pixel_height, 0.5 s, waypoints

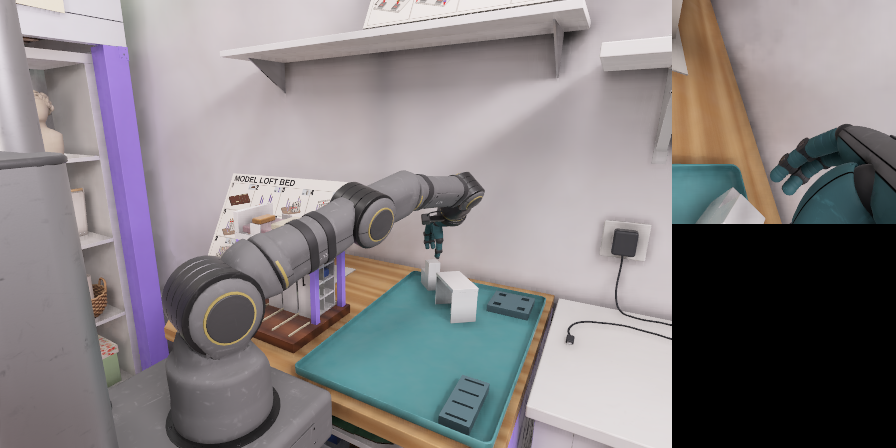R 239 329 972, -1 99 14, -11 -14 98, 39, tips 13 13 105, 20 65 106, 5 65 105. Base. Camera 438, 0 26 97, 100 2 0

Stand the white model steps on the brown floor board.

R432263070500500500499t500500500i500500500m500499500
